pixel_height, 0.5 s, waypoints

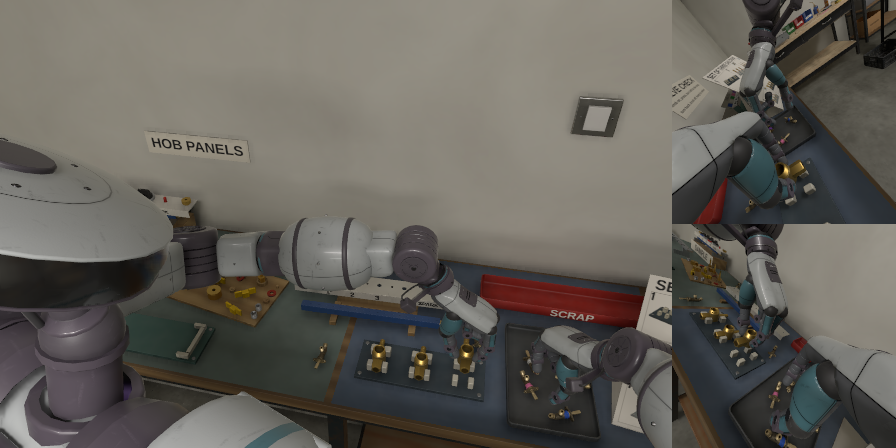R 373 858 655, -8 99 9, -19 -11 98, 28, tips 21 24 153, 22 91 155, 9 54 93. L 237 861 728, 1 100 1, -97 1 25, 11, tips 22 -35 153, 23 -78 155, 9 -55 79. Base. Camera 954, -2 59 81, 100 3 0

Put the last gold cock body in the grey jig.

R545379098500500500499t500501500i500499500m500500500 L465359070500501499489t503481494i502518495m500500500 B500500500
